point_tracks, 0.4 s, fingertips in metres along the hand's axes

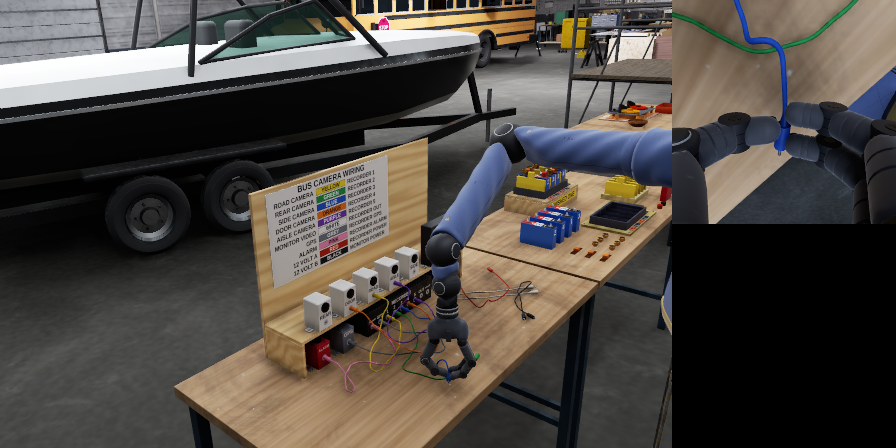R 312 419 1581, 7 98 21, 99 -3 -16, 3, tips 0 -15 159, 15 10 160, -15 12 161. Base. Camera 1012, -5 -94 -35
0: (446.8, 333.9, 1.556)
1: (443.7, 374.5, 1.583)
2: (452.2, 374.6, 1.579)
3 thumb: (0.000, -0.015, 0.159)
4 index: (0.015, 0.010, 0.160)
5 middle: (-0.015, 0.012, 0.161)
base: (0.000, 0.000, 0.000)

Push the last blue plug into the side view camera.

0: (448.0, 310.0, 1.610)
1: (443.5, 348.9, 1.641)
2: (450.4, 350.2, 1.632)
3 thumb: (0.000, -0.002, 0.151)
4 index: (0.015, 0.001, 0.155)
5 middle: (-0.015, -0.001, 0.154)
base: (0.000, 0.000, 0.001)
